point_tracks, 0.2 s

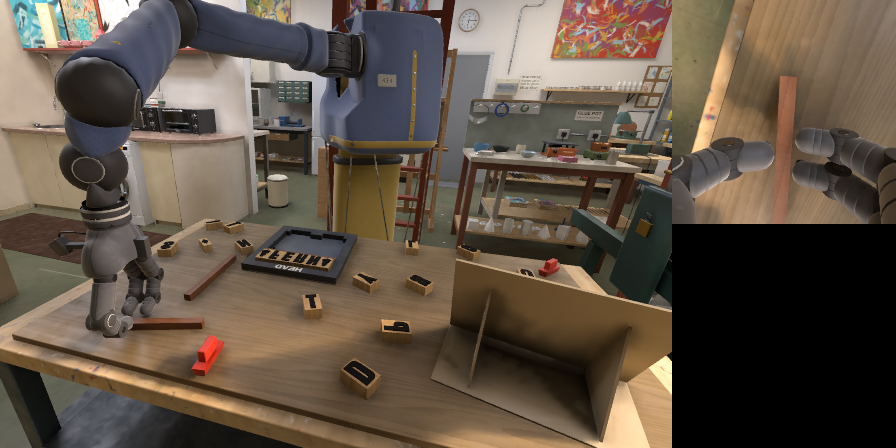R -344 163 542, -3 93 36, -6 -37 93, 16, tips 0 -20 159, 15 19 160, -15 18 160. Base. Camera 1266, 3 -93 -36
0: (116.4, 255.9, 0.499)
1: (125.8, 326.4, 0.526)
2: (137.0, 312.7, 0.559)
3: (0.000, -0.020, 0.159)
4: (0.015, 0.019, 0.160)
5: (-0.015, 0.018, 0.160)
base: (0.000, 0.000, 0.000)

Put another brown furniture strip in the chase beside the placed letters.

0: (117.0, 257.7, 0.500)
1: (127.9, 325.9, 0.532)
2: (135.9, 316.0, 0.555)
3: (0.000, -0.015, 0.159)
4: (0.015, 0.015, 0.160)
5: (-0.015, 0.014, 0.160)
